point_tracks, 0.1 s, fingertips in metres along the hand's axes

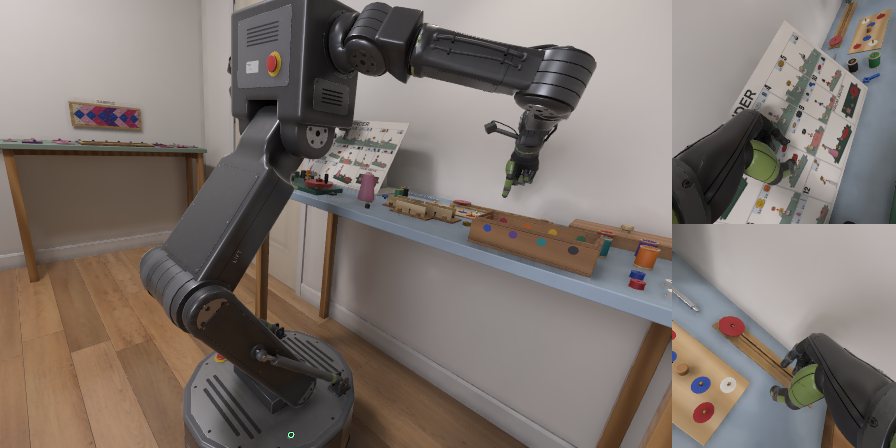R 511 -97 918, -15 92 35, 55 -21 80, 19, tips 15 23 125, 15 71 126, 7 44 74, -10 40 66, -21 39 60. L 15 -364 1267, -9 95 29, -99 -5 -13, 13, tips 15 -27 124, 15 -67 125, 6 -44 74, -10 -41 66, -21 -40 60. Base. Camera 1005, 9 -95 -28
0: (520.1, 150.3, 0.876)
1: (504.9, 191.5, 0.902)
2: (506.3, 189.8, 0.933)
3 thumb: (0.015, 0.023, 0.125)
4 index: (0.015, 0.071, 0.126)
5 middle: (0.007, 0.044, 0.074)
6 ring: (-0.010, 0.040, 0.066)
7 little: (-0.021, 0.039, 0.060)
10: (341.3, 104.0, 1.232)
11: (334.7, 134.5, 1.264)
12: (342.5, 135.2, 1.269)
13 thumb: (0.015, -0.027, 0.124)
14 index: (0.015, -0.067, 0.125)
15 middle: (0.006, -0.044, 0.074)
16 ring: (-0.010, -0.041, 0.066)
17 little: (-0.021, -0.040, 0.060)
base: (0.000, 0.000, 0.000)

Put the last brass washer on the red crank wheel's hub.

0: (542.0, 154.0, 0.860)
1: (524.8, 195.6, 0.890)
2: (528.3, 194.1, 0.917)
4 index: (0.015, 0.070, 0.126)
6 ring: (-0.010, 0.040, 0.065)
7 little: (-0.021, 0.039, 0.059)
10: (341.3, 104.0, 1.232)
11: (334.7, 134.6, 1.264)
12: (342.5, 135.3, 1.269)
17 little: (-0.021, -0.039, 0.059)
